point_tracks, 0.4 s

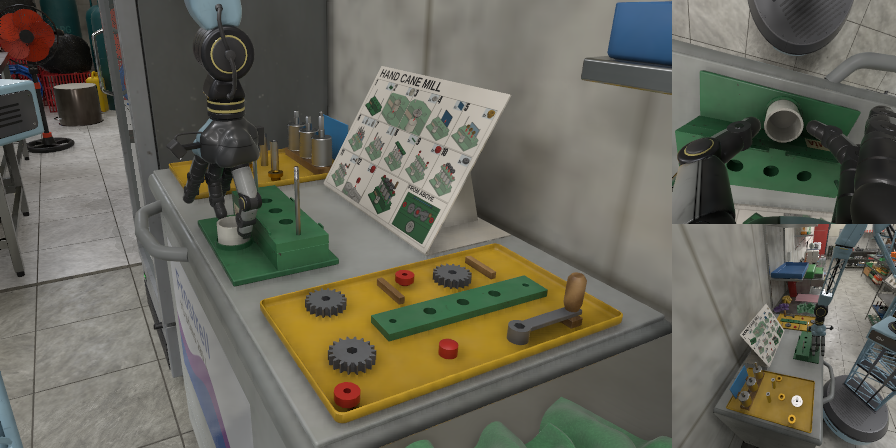R -181 -14 954, -3 91 42, -60 -35 72, 63, tips 0 -44 175, 30 114 166, 0 42 178, -30 111 169. Base. Camera 1286, 0 -92 -39
0: (227.5, 148.8, 0.904)
1: (242.4, 223.6, 0.924)
2: (220.4, 207.3, 0.984)
3: (0.000, -0.044, 0.175)
4: (0.030, 0.114, 0.166)
5: (0.000, 0.042, 0.178)
6: (-0.030, 0.111, 0.169)
base: (0.000, 0.000, 0.000)

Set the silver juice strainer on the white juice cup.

0: (219.1, 125.2, 0.912)
1: (235.1, 200.1, 0.932)
2: (211.9, 184.9, 0.994)
3: (0.000, -0.047, 0.175)
4: (0.030, 0.125, 0.158)
5: (0.000, 0.044, 0.178)
6: (-0.030, 0.122, 0.160)
